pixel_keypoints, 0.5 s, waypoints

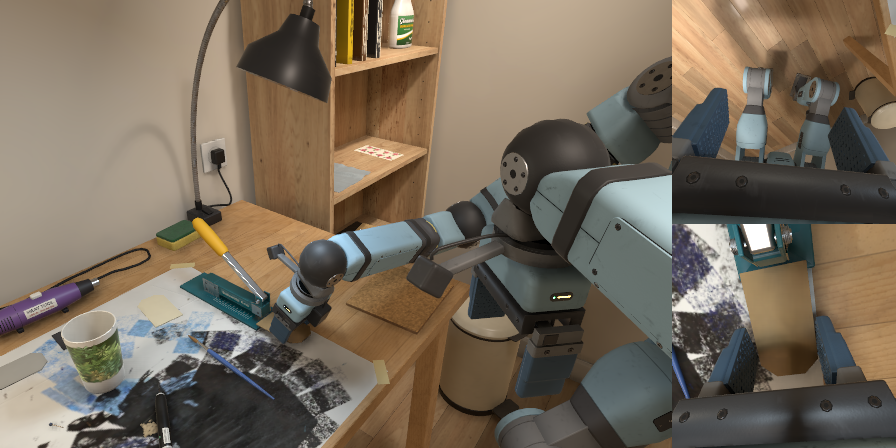R -82 182 850, -35 69 64, 59 -36 72, 56. L 167 111 439, -1 89 46, -14 -46 88, 94. Camera 586, 1 -89 -46

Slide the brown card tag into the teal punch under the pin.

R454572534422644535447616528 L699507500
